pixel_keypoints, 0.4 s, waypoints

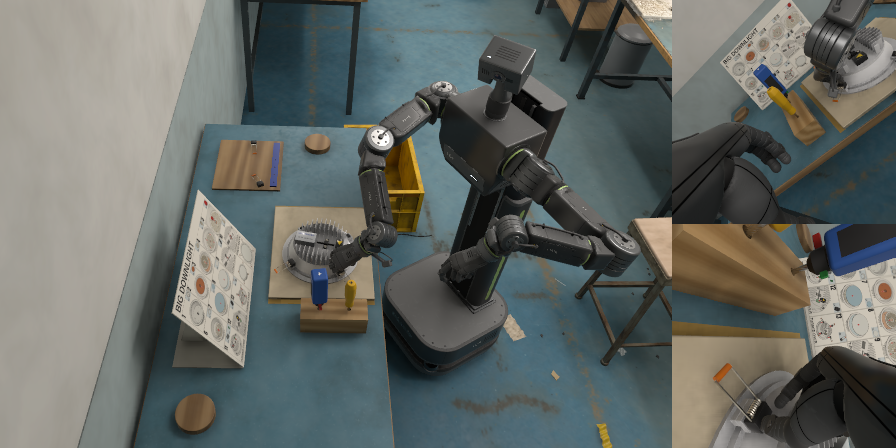R 9 133 1732, -25 31 92, -85 38 -36, 4, tips 16 28 105, 13 51 105, 6 37 62, -8 34 55, -18 33 50. L 318 137 1502, -4 68 74, 99 -5 10, 53, tips 13 -7 104, 20 -72 105, 5 -72 105, -9 -34 55, -18 -32 50. Base. Camera 1410, 5 -68 -74

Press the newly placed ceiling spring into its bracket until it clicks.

R508534482504547485492556481t499488500i499510500m500500500r500500500l500500500 L629532500634575500605577499t500501500i500500500m500500500r500500499l501500499 B500500500
